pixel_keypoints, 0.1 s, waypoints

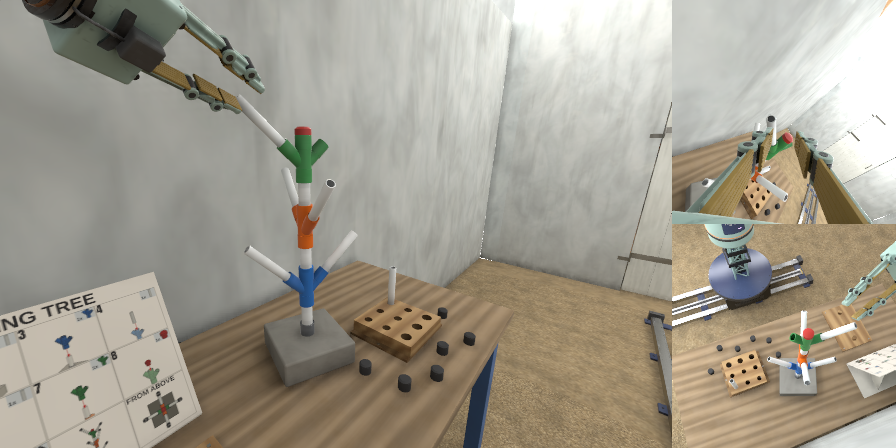R -164 -227 522, 39 4 92, 80 -51 -32, 44. Camera 534, 1 -96 -27

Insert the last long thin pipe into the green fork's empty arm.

R404266520441350504471321500
